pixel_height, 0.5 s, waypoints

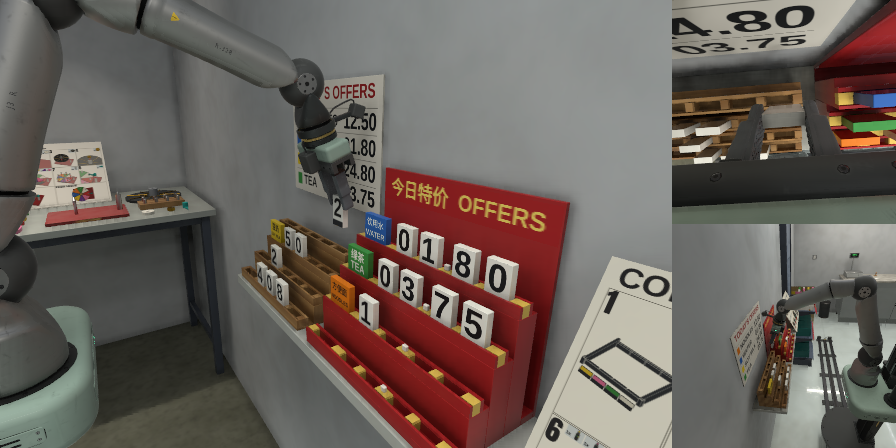R 7 174 748, 29 94 18, 53 0 -85, 35. Base. Camera 408, 0 28 96, 100 0 0

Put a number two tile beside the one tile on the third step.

R350225230500500500491 B500500500
